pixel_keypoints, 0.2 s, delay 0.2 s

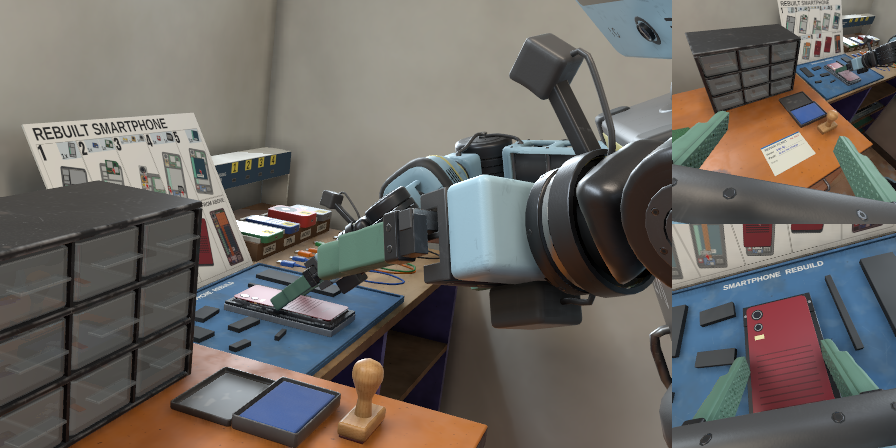R -65 106 1199, -73 54 42, 40 -17 90, 75. L 50 27 493, -55 19 82, 84 10 54, 110. Base. Camera 419, 10 -97 -22

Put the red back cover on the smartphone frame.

R514540500440616494472589505 L729512500
